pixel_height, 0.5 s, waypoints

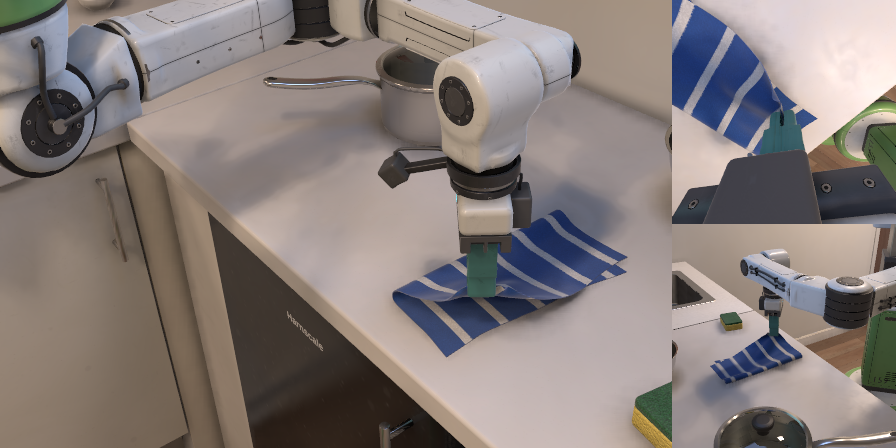R 109 577 710, 0 100 0, -7 0 -100, 2. Camera 644, -4 57 82, 100 8 0

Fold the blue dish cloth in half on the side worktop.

R451326022500524500499
